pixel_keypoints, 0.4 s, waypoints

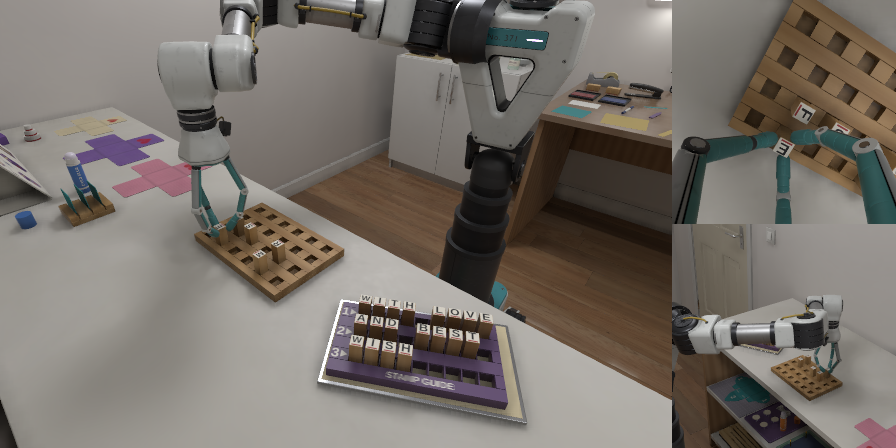R -227 5 747, 0 83 56, 73 38 -57, 17, tips 0 -14 199, 13 7 200, -14 7 200. Base. Camera 477, 0 -83 -56

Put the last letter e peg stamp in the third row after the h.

R370388458380473457385480467t500503499i492497498m507498498 B500500500
